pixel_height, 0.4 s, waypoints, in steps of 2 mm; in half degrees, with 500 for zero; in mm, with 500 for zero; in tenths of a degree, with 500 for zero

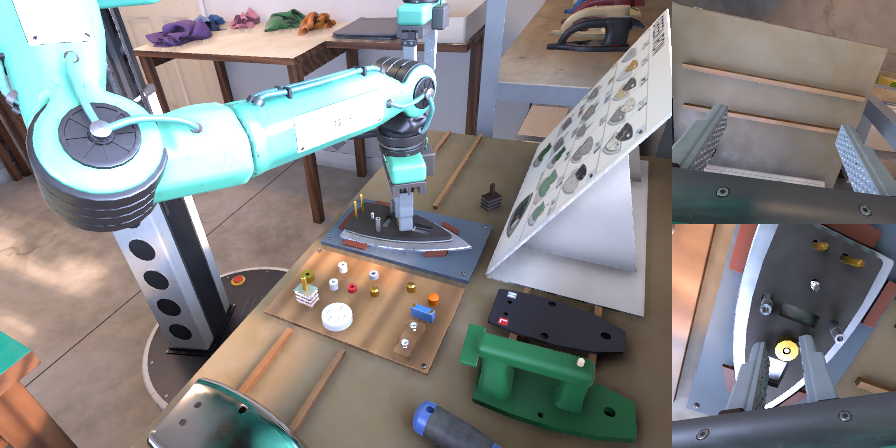R 63 412 576, 0 100 0, -6 0 100, 26. L 128 267 828, -1 100 0, 48 0 88, 91. Base. Camera 1254, -6 58 81, 99 11 0

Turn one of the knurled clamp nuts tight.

R403214422500395500500 L420071494
